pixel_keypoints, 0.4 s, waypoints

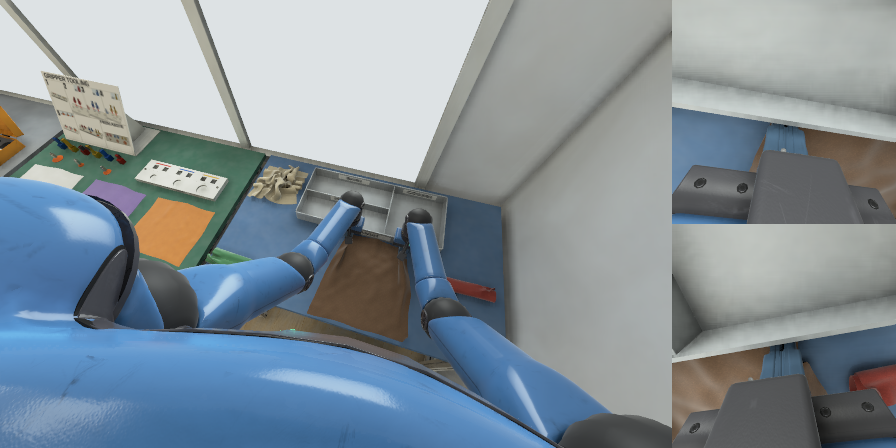R 250 103 961, 0 51 86, 96 25 -15, 3. L 51 46 993, 0 51 86, 96 25 -15, 3. Base. Camera 896, 0 -51 -86

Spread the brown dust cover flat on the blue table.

R572518504563539503566540505 L513493504514518504510517503 B500500500
